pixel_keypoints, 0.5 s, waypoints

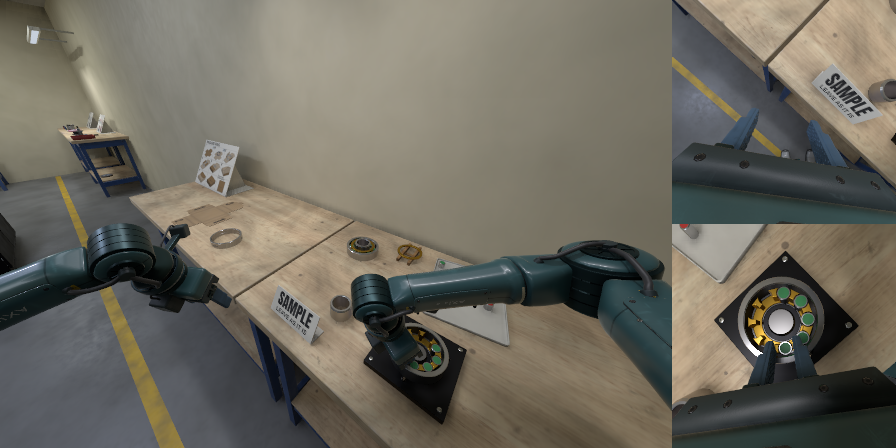R 142 264 469, 42 71 57, 35 46 -82, 24. L -266 157 467, 8 57 82, 99 7 -15, 68. Base. Head -1 29. Camera 514, 0 -87 -49

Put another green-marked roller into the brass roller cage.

R554633492564662489576686500 L334577502392614500354607501 B500500500
